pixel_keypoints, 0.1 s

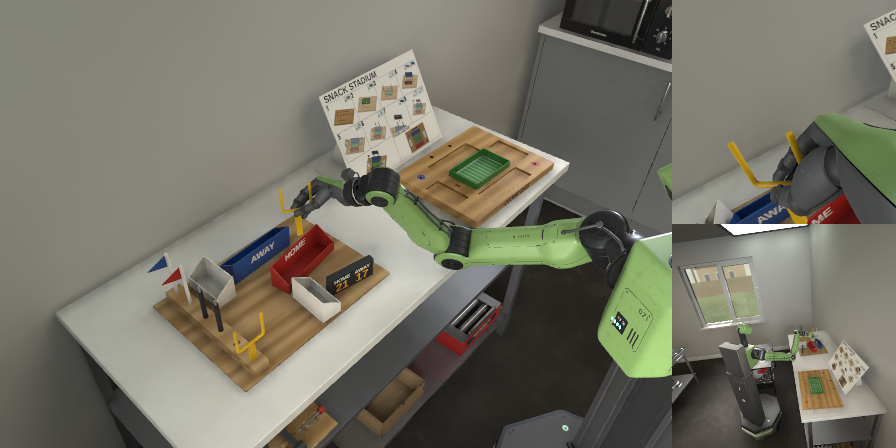R -87 -33 1359, -78 59 20, -25 -59 77, 3, tips 16 38 124, 21 56 126, 5 56 125, -13 50 121. Base. Camera 1917, 0 -76 -65

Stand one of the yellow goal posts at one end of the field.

R514427521474472529473467525t502513495i500491497m500494497r500501500 B500500500
